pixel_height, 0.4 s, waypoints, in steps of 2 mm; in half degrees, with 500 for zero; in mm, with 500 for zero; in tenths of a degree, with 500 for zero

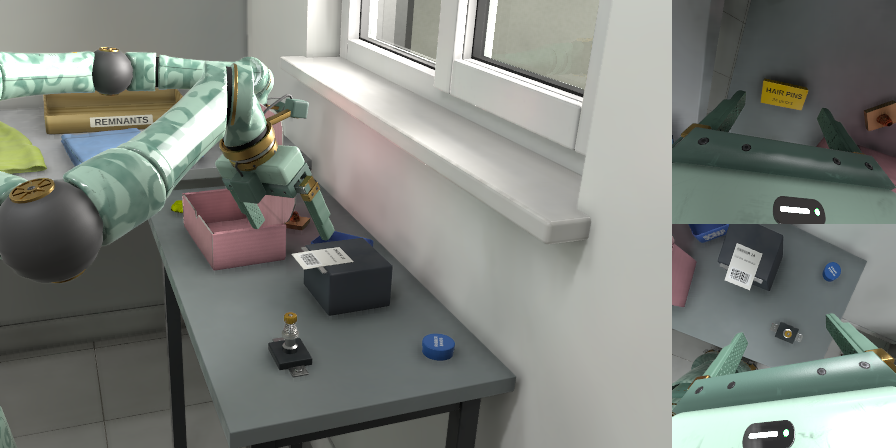R -48 384 930, 36 89 29, 81 -14 -57, 110. L -164 528 1567, 1 100 0, 56 0 -83, 101. Base. Camera 1345, 1 38 92, 100 -4 0

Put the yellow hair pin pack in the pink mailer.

R289222480 L252187390 B500500500
